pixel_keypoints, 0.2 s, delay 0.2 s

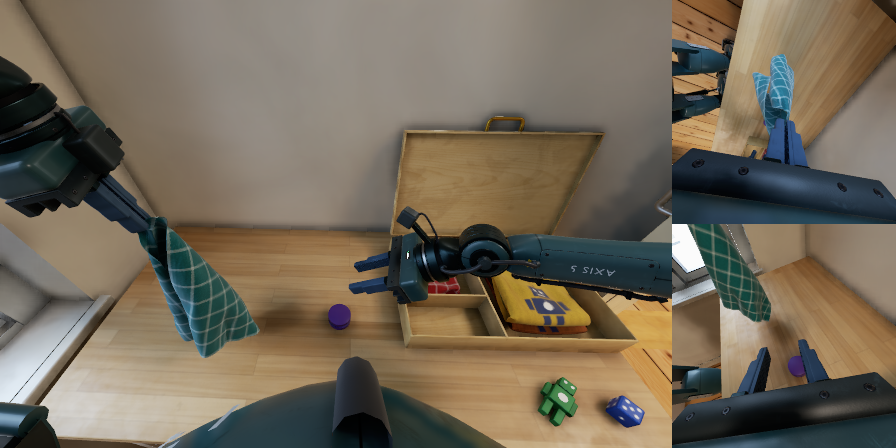R 44 99 467, -79 30 53, 24 -64 73, 40. L -256 -5 319, 15 63 76, -19 -74 65, 2. Base. Head 4 42. Camera 1321, 0 -74 -67

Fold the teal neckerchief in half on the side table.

L256385709329480652323500650 B500500500 E500500
